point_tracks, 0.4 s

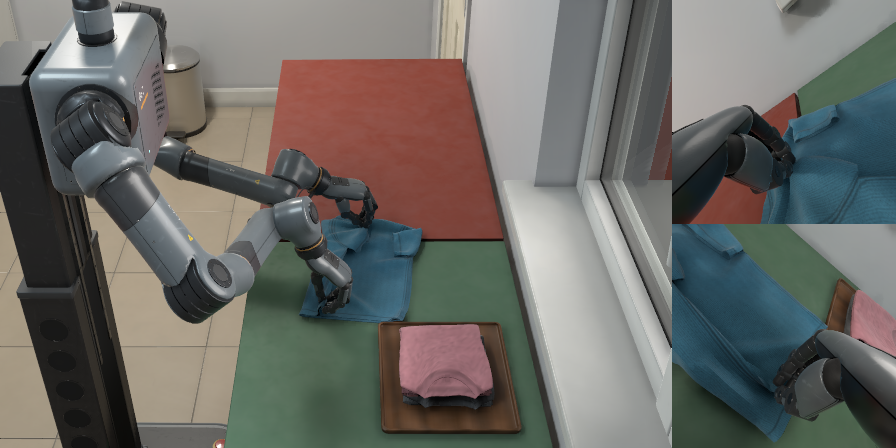R -25 155 1841, -27 77 59, 96 28 7, 0, tips 16 44 121, 24 57 124, 6 59 124, -13 55 121. L 59 -4 2038, 29 75 59, -94 34 3, 0, tips 17 -46 121, 24 -55 124, 6 -57 124, -13 -53 121. Base. Camera 1224, -1 -81 -58
0: (338.8, 254.4, 1.771)
1: (318.6, 296.0, 1.840)
2: (327.8, 298.7, 1.842)
3: (0.016, 0.044, 0.121)
4: (0.024, 0.057, 0.124)
5: (0.006, 0.059, 0.124)
6: (-0.013, 0.055, 0.121)
10: (346.3, 180.8, 1.967)
11: (356.7, 222.9, 2.038)
12: (364.8, 220.0, 2.037)
13: (0.017, -0.046, 0.121)
14: (0.024, -0.055, 0.124)
15: (0.006, -0.057, 0.124)
16: (-0.013, -0.053, 0.121)
base: (0.000, 0.000, 0.000)

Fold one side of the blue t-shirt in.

0: (338.8, 254.4, 1.771)
1: (314.7, 294.9, 1.840)
2: (331.6, 299.8, 1.842)
3: (0.017, 0.031, 0.124)
4: (0.025, 0.063, 0.125)
5: (0.006, 0.062, 0.124)
6: (-0.014, 0.062, 0.121)
10: (346.3, 180.8, 1.967)
11: (353.8, 224.0, 2.038)
12: (367.7, 219.0, 2.037)
13: (0.017, -0.032, 0.124)
14: (0.025, -0.061, 0.125)
15: (0.006, -0.062, 0.125)
16: (-0.014, -0.061, 0.121)
